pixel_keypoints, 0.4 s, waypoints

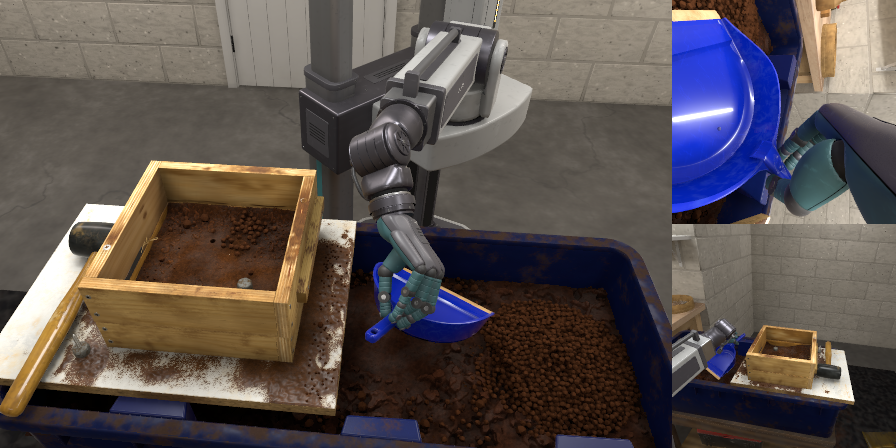R 85 125 773, -38 92 9, 83 38 -41, 16, tips 16 32 122, 20 63 123, 3 63 123, -12 53 118, -28 59 108. Camera 781, -1 -73 -68

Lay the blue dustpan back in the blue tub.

R591570548561677556574686566t502530486i500477492m501490495r500500500l500501500
